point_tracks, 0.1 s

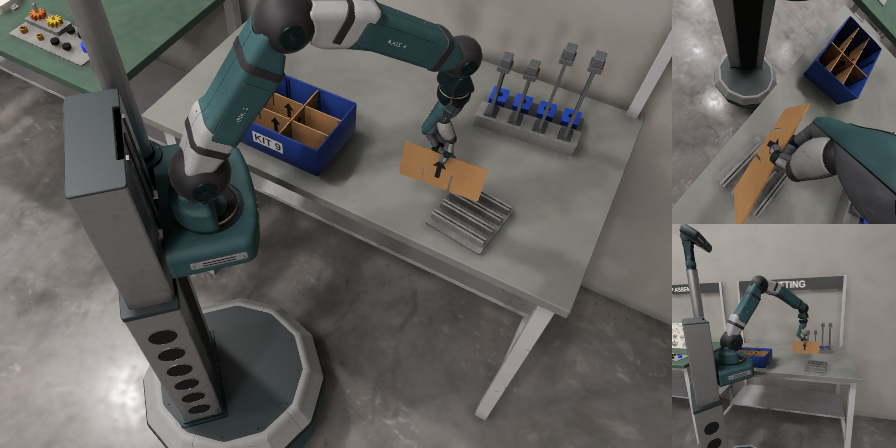R 250 -144 1265, 49 75 44, -65 -2 76, 0, tips 36 60 112, 21 48 120, 5 40 64. Base. Camera 1142, 1 -59 -81
0: (428.8, 107.8, 1.212)
1: (456.7, 154.7, 1.257)
2: (449.2, 155.3, 1.273)
3: (0.036, 0.060, 0.112)
4: (0.021, 0.048, 0.120)
5: (0.005, 0.040, 0.064)
base: (0.000, 0.000, 0.000)

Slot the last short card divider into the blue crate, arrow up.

0: (404.5, 96.3, 1.220)
1: (435.1, 140.1, 1.271)
2: (427.3, 141.5, 1.285)
3: (0.027, 0.068, 0.108)
4: (0.021, 0.044, 0.119)
